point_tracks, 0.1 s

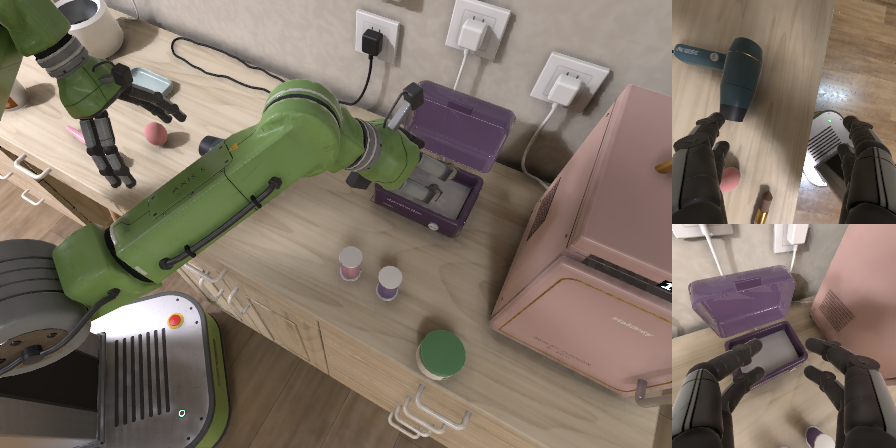R 130 -86 594, 66 3 75, 56 65 -52, 47, tips 18 -31 146, 18 32 146, -18 32 146, -18 -32 146. L -308 -127 663, 36 60 72, -33 80 -50, 126, tips 18 74 147, 18 -74 147, -18 -74 147, -18 74 147. Camera 653, -2 -49 -87
0: (376.1, 150.7, 0.503)
1: (408.8, 151.7, 0.611)
2: (439.6, 177.8, 0.576)
3: (0.018, -0.031, 0.146)
4: (0.018, 0.032, 0.146)
5: (-0.018, 0.032, 0.146)
6: (-0.018, -0.032, 0.146)
10: (88.2, 83.2, 0.578)
11: (120.2, 178.4, 0.627)
12: (170.7, 115.2, 0.700)
13: (0.018, 0.074, 0.147)
14: (0.018, -0.074, 0.147)
15: (-0.018, -0.074, 0.147)
16: (-0.018, 0.074, 0.147)

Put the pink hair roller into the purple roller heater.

0: (345.3, 172.6, 0.494)
1: (381.3, 171.0, 0.604)
2: (410.2, 200.6, 0.571)
10: (88.4, 83.4, 0.578)
11: (120.4, 178.4, 0.628)
12: (170.8, 115.2, 0.700)
